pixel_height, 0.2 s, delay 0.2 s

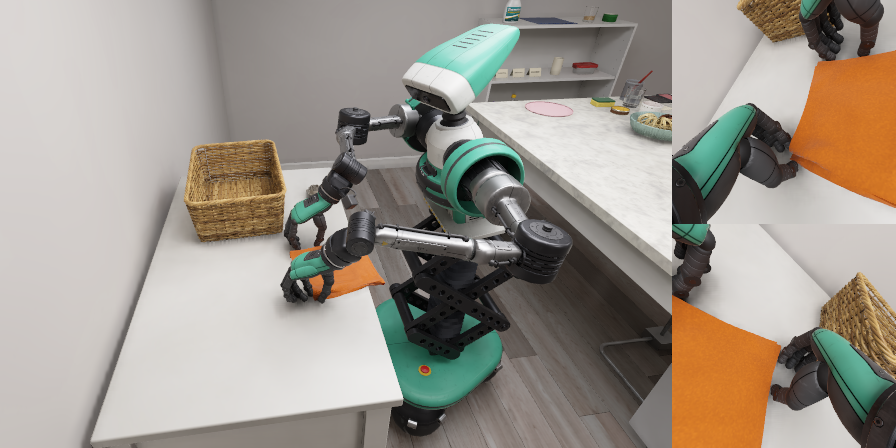R -68 619 823, -1 100 2, -99 -1 -16, 32, tips 13 23 124, 21 70 125, 4 70 126, -13 71 122, -28 73 109. L -49 619 646, -3 100 -3, 92 1 -38, 17, tips 14 -22 124, 22 -51 125, 4 -57 125, -12 -74 122, -28 -75 109. Camera 634, 0 56 83, 100 -1 0

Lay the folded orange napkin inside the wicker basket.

R307248011501499500501t503500500i500500500m500500500r500500500l500500500 L310294013500500500501t501502500i500500500m500500500r500500500l500500500
